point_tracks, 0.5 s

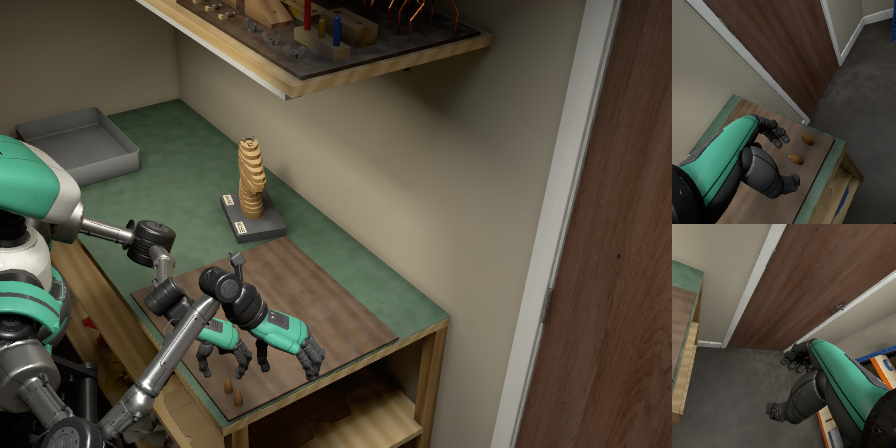R -85 249 1365, -2 83 56, 100 -1 5, 61, tips 15 9 124, 21 85 126, 4 85 125, -12 86 122, -28 88 109. L -237 311 1633, -3 83 55, -100 3 -9, 49, tips 15 -14 124, 24 -79 125, 6 -79 125, -10 -40 66, -22 -40 59. Base. Camera 1248, 3 -83 -56
0: (285.6, 312.2, 1.298)
1: (263.4, 364.4, 1.363)
2: (309.7, 363.6, 1.367)
3: (0.015, 0.009, 0.124)
4: (0.021, 0.085, 0.126)
5: (0.004, 0.085, 0.125)
6: (-0.012, 0.086, 0.122)
7: (-0.028, 0.088, 0.109)
10: (219.3, 327.3, 1.567)
11: (205.8, 371.1, 1.630)
12: (239.0, 369.7, 1.636)
13: (0.015, -0.014, 0.124)
14: (0.024, -0.079, 0.125)
15: (0.006, -0.079, 0.125)
16: (-0.010, -0.040, 0.066)
17: (-0.022, -0.040, 0.059)
base: (0.000, 0.000, 0.000)

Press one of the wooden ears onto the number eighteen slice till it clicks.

0: (285.7, 312.1, 1.298)
1: (263.3, 364.4, 1.363)
2: (309.9, 363.6, 1.368)
3: (0.015, 0.008, 0.124)
10: (222.4, 331.4, 1.575)
11: (212.6, 374.7, 1.639)
12: (238.0, 373.6, 1.644)
13: (0.015, -0.022, 0.124)
14: (0.024, -0.069, 0.125)
15: (0.006, -0.069, 0.125)
16: (-0.010, -0.041, 0.065)
17: (-0.021, -0.040, 0.059)
